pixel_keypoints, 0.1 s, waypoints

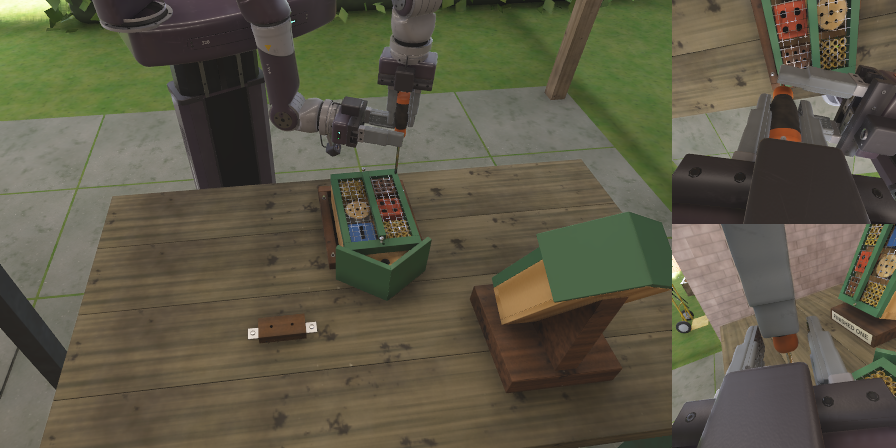R 122 -180 938, 97 20 -13, -24 69 -68, 46. L 123 -202 914, -1 70 72, -97 -18 16, 27. Base. Camera 763, 0 -70 -71

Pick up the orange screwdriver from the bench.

R480349491542352491536380490 L571249501554336500573340502 B500500500
